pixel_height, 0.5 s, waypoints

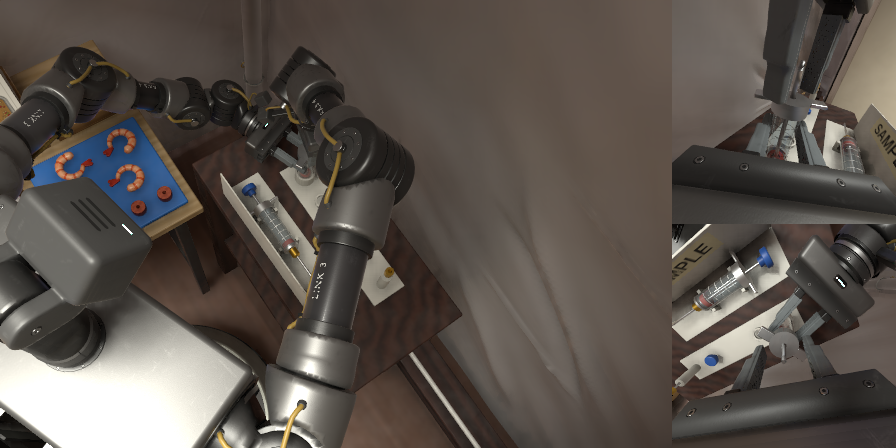R 57 1100 575, 0 100 0, -33 0 94, 51. L 58 1157 576, 83 10 -54, -54 0 -84, 32. Base. Camera 1248, 10 93 35, 99 -10 0

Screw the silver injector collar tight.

R307150133500480500459 L306159091500500500469 B500500500
